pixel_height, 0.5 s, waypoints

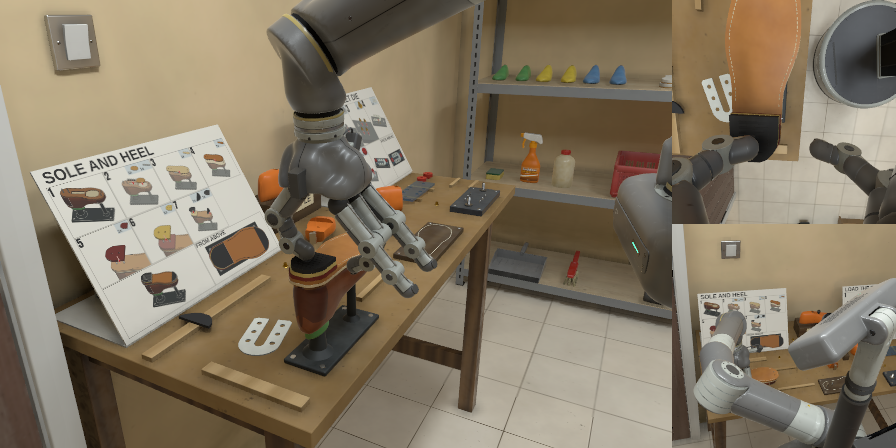R -13 303 645, 4 99 10, 87 1 -49, 51, tips 0 -38 159, 30 124 157, 0 37 163, -30 123 159. Base. Camera 471, -1 36 93, 100 2 0

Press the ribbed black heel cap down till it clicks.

R330257174499500499502t500499503i500500500m500500500r500503497 B500500500
